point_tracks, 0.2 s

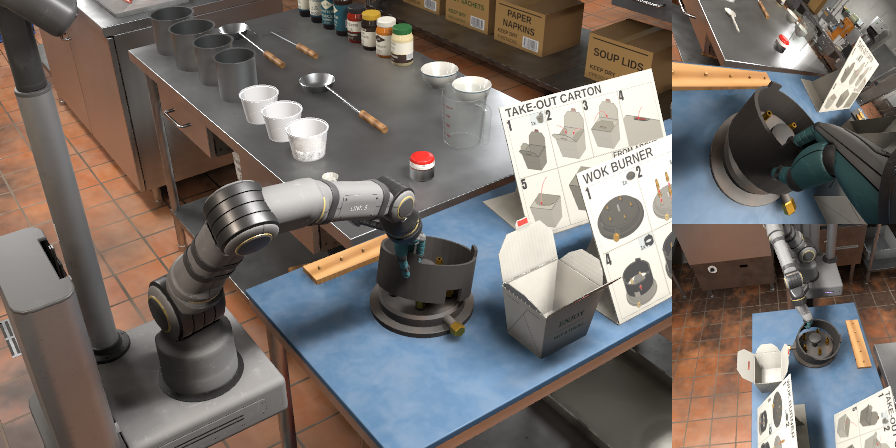R 133 90 1492, -5 90 43, 59 -32 74, 0, tips 11 35 104, 22 46 106, 6 48 106. Base. Camera 1906, -5 -83 -55
0: (412.2, 212.8, 1.440)
1: (403.4, 272.9, 1.485)
2: (409.0, 269.0, 1.500)
3: (0.011, 0.035, 0.104)
4: (0.022, 0.046, 0.106)
5: (0.006, 0.048, 0.106)
base: (0.000, 0.000, 0.000)

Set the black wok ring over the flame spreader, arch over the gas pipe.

0: (401.2, 236.3, 1.434)
1: (397.3, 293.0, 1.489)
2: (402.6, 287.6, 1.503)
3: (0.017, 0.064, 0.087)
4: (0.016, 0.028, 0.097)
5: (0.004, 0.031, 0.096)
